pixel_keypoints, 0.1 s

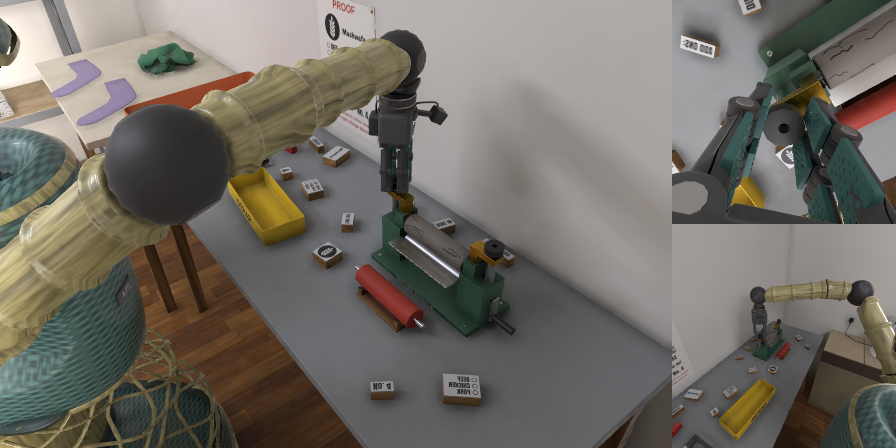R 114 -87 989, 6 79 61, -25 60 -76, 28. Camera 722, -6 -79 -61

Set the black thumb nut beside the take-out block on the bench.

R561346497556423495563439502
